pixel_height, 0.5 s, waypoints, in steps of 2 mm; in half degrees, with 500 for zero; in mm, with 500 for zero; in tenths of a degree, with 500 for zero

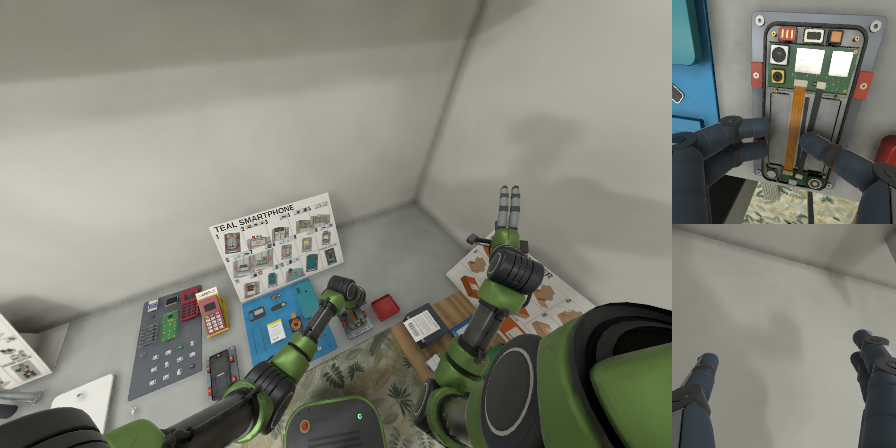R 470 433 457, 34 -19 92, -33 -94 -8, 126, tips 0 -75 146, 12 74 147, -12 74 147. L 51 918 362, -14 99 -7, 90 15 40, 26, tips 0 23 132, 12 -20 131, -12 -20 131. Base. Camera 1706, 0 73 68, 100 0 0

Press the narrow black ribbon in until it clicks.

R503209637500500500500t500500500i500500500m500500500 L348311391500500500502t500502500i500500500m500500500 B500500500
